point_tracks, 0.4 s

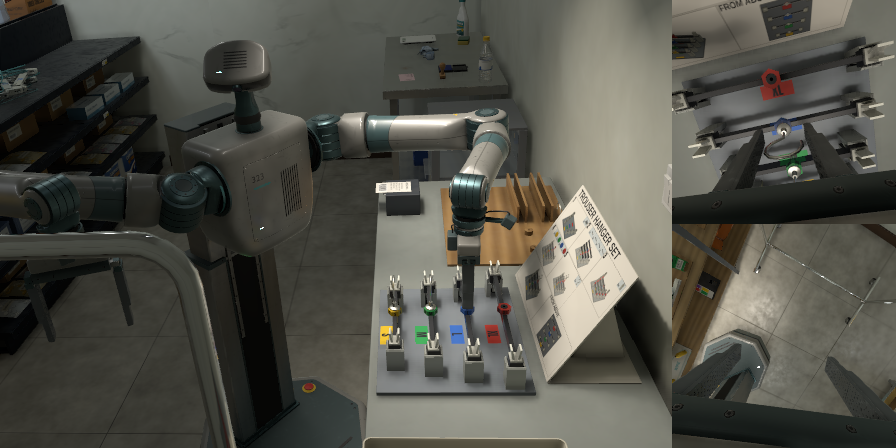R -454 187 1204, 7 88 47, -96 18 -20, 128. L 298 159 1473, 8 88 46, -16 47 -87, 60. Base. Camera 974, -8 -88 -47
0: (72.7, 269.1, 1.149)
1: (130.7, 315.7, 1.219)
2: (47.7, 332.9, 1.190)
10: (467.4, 247.5, 1.417)
11: (466.7, 303.6, 1.438)
12: (466.3, 283.6, 1.508)
base: (0.000, 0.000, 0.000)

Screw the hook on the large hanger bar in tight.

0: (72.9, 268.9, 1.149)
1: (130.7, 315.5, 1.219)
2: (47.8, 332.6, 1.190)
10: (467.1, 247.2, 1.417)
11: (475.2, 296.3, 1.458)
12: (457.5, 289.7, 1.487)
